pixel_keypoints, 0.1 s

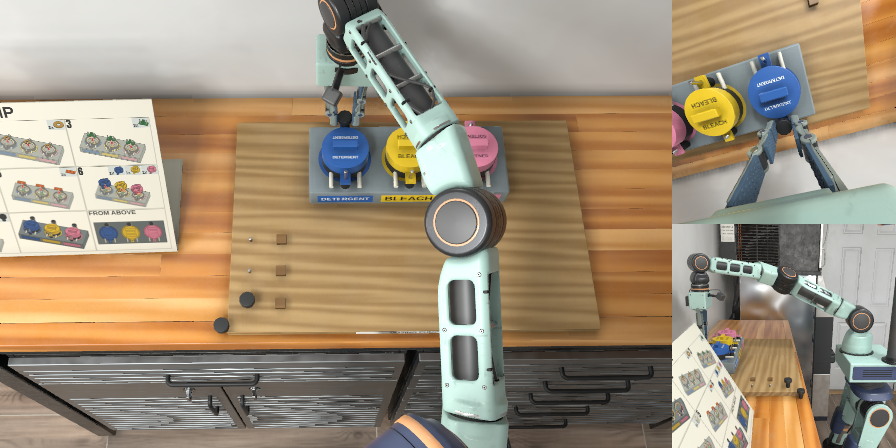R 16 -195 1306, 0 42 91, -100 -2 0, 25. Base. Camera 1239, 1 -42 -91

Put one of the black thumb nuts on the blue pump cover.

R509274500518340498498329502
